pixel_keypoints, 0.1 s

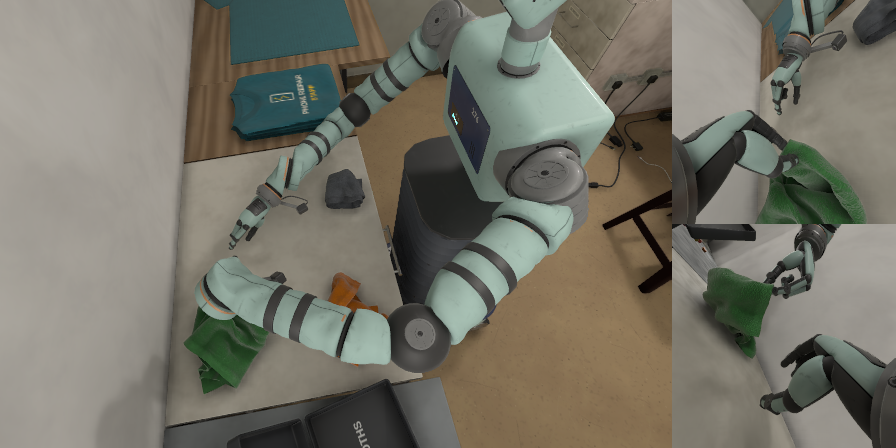R -231 42 863, -47 73 49, -44 29 -85, 30, tips 12 10 105, 13 69 106, 5 36 62. L -189 126 741, 9 56 82, 51 68 -52, 0, tips 13 -32 103, 14 -45 104, 6 -38 53. Base. Camera 1648, -5 -51 -86

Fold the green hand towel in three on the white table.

R419448492411503495397513496t500500500m500500500 L386533473408583478403568482t501489496i502510496 B500500500
